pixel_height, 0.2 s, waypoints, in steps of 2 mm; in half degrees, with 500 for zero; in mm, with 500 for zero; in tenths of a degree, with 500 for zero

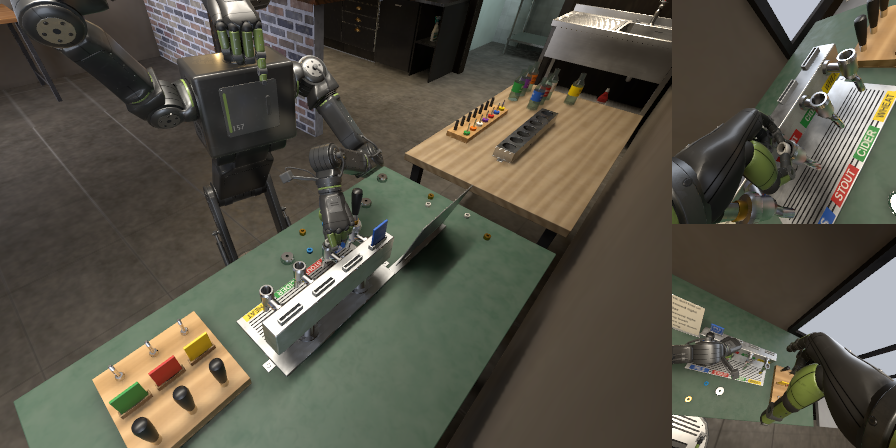R -154 228 666, 0 100 0, 53 0 -85, 71, tips 15 -12 123, 15 105 124, 6 43 77, -10 40 70, -22 39 62. L 5 636 592, 1 100 -6, -29 6 96, 6, tips 17 -32 107, 18 -61 108, 6 -45 63, -10 -43 56, -22 -42 51. Base. Camera 1590, 2 69 73, 100 -3 0

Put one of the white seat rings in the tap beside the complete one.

R248073677500500500483t500512501i500484501m500500497r500500496l500501498 L329245477500500500497t500499500i501502499m500500500r500500500l500500500 B500500500
